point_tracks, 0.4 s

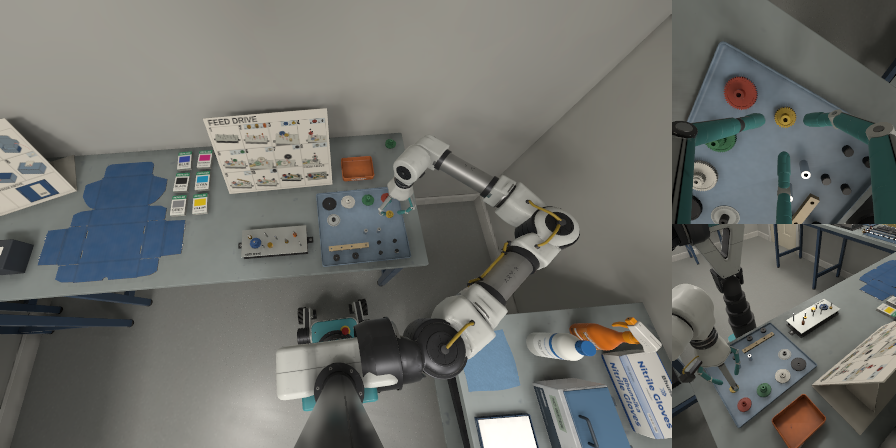R 206 -57 1015, 0 36 93, 10 93 -36, 49, tips 0 -31 200, 27 16 200, -26 15 199. Base. Camera 1789, -1 -36 -93
0: (397.0, 192.6, 0.903)
1: (388.6, 199.4, 1.027)
2: (391.8, 216.1, 1.002)
3: (0.000, -0.031, 0.200)
4: (0.027, 0.016, 0.200)
5: (-0.026, 0.015, 0.199)
base: (0.000, 0.000, 0.000)

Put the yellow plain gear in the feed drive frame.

0: (397.1, 194.7, 0.916)
1: (388.8, 200.9, 1.040)
2: (391.9, 217.6, 1.015)
